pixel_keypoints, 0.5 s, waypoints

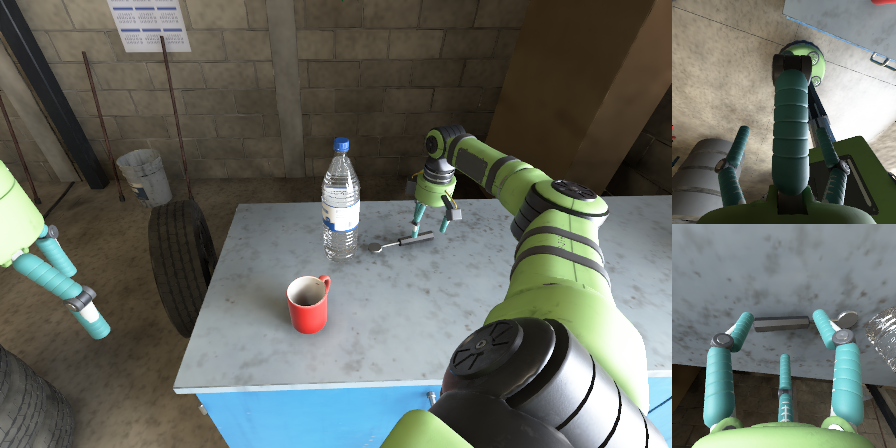R 223 5 793, -1 75 66, -70 47 -54, 75. L -260 87 285, 0 78 63, 68 -46 57, 102. Camera 587, 0 -78 -63

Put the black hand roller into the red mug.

R599443520599488518578515520 L124486498284586498131715498
